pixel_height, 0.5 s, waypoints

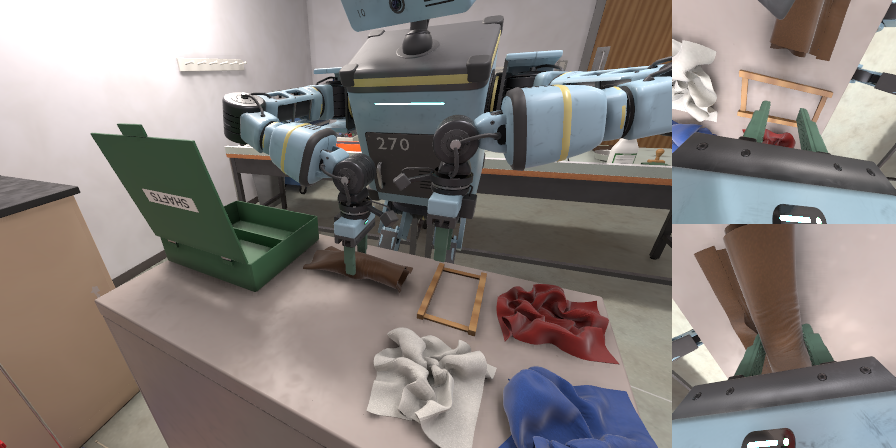R 28 387 591, 0 100 0, -47 0 -88, 50. L 191 312 510, 0 100 0, 48 0 88, 38. Base. Camera 420, -2 44 90, 100 5 0

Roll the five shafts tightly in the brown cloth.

R356258041500500500490 L442248108
